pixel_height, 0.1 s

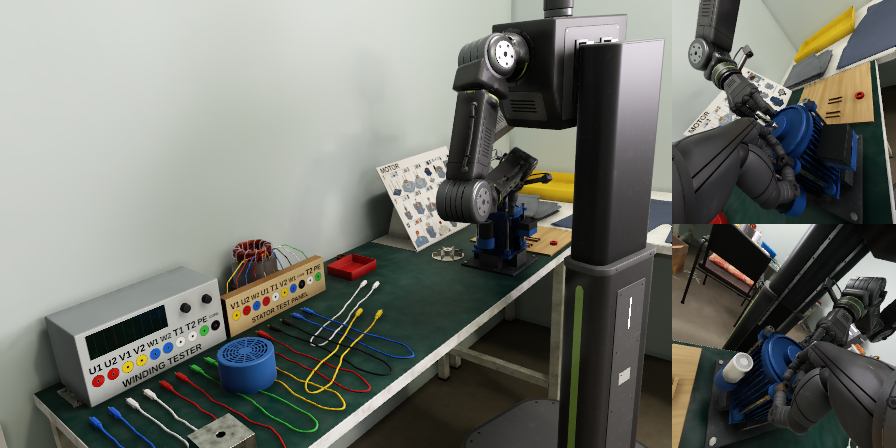R 436 459 1586, 1 99 -10, 15 -10 -98, 7, tips 14 25 90, 15 54 92, 5 37 62, -8 33 55, -18 32 50. L 436 460 1454, -1 99 10, 7 10 -99, 6, tips 15 -26 90, 15 -53 91, 6 -37 62, -8 -33 56, -18 -32 50. Base. Camera 627, -2 29 96, 100 8 0

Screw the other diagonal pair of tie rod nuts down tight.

R492201168500505500495t500503500i500495500m500500499l501500499 L505214168500505500496t500497500i500504500m500500500r500500500l501500499 B500500500
